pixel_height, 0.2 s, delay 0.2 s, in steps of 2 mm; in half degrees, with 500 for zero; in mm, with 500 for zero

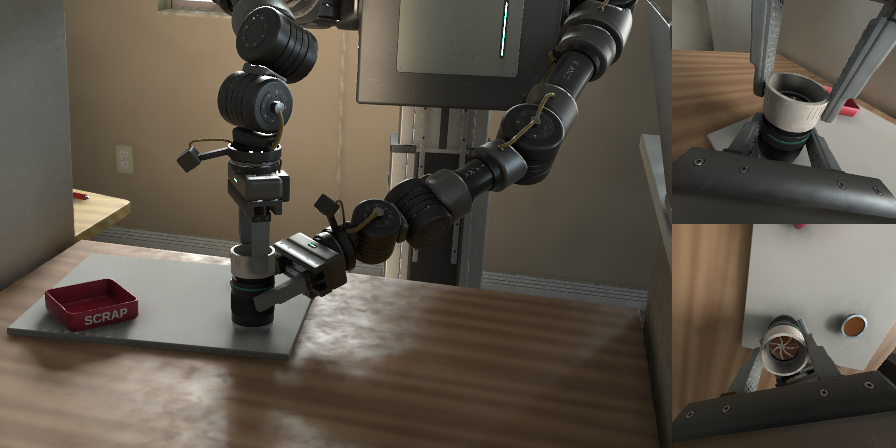R -93 442 1212, 0 100 0, -32 0 95, 58. L -95 495 1211, -80 27 -53, -55 0 83, 57. Camera 1351, 1 31 95, 100 -4 0

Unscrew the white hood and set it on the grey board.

R252247460500500500494 L251292428500500500491
